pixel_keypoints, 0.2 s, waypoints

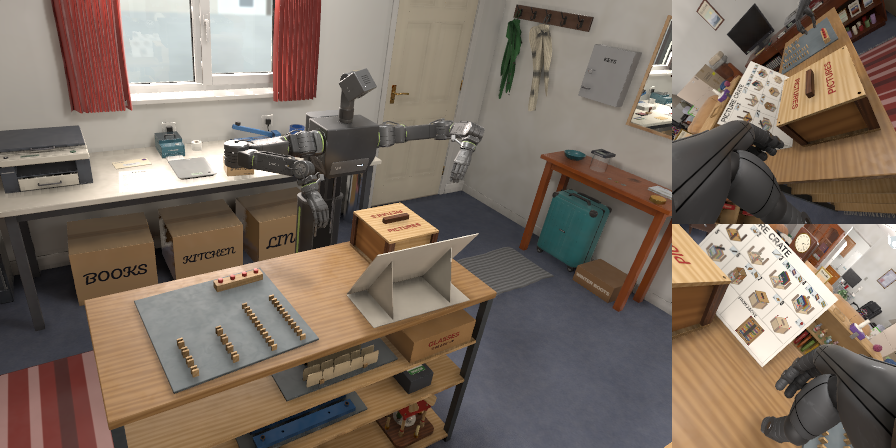R -61 -7 1796, -7 87 49, 61 42 -67, 30, tips 13 18 105, 18 60 106, 3 60 105, -10 61 102, -23 63 92. L 510 -204 2074, -9 87 48, 48 -39 79, 81, tips 13 10 103, 18 -89 104, 3 -90 105, -11 -90 102, -24 -88 86. Base. Camera 1079, 9 -87 -48

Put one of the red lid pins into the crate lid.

R466460485460499488469509483t500500500i500500500m500500500r500500500l500500500 L624388500 B500501500
